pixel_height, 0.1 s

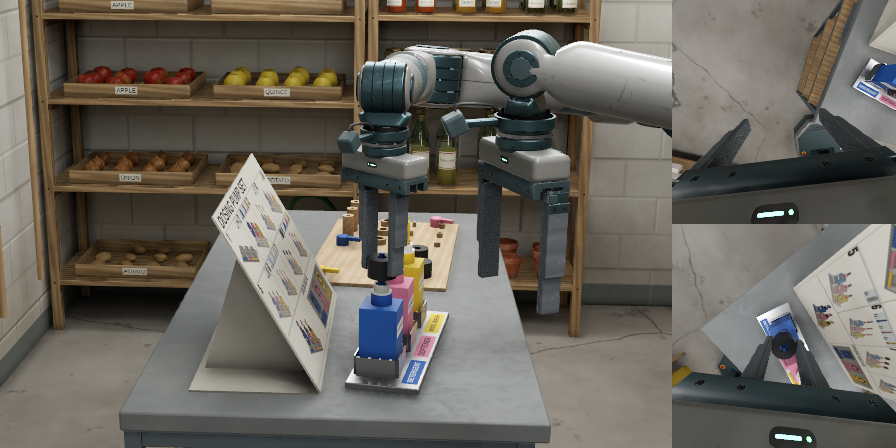R 70 501 1561, 0 100 0, -69 0 73, 42. L 215 425 1249, 0 100 0, -36 0 93, 128. Base. Camera 679, 0 27 96, 100 0 0

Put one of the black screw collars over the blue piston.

R381274161500500500491 L516283254500500500500 B500500500
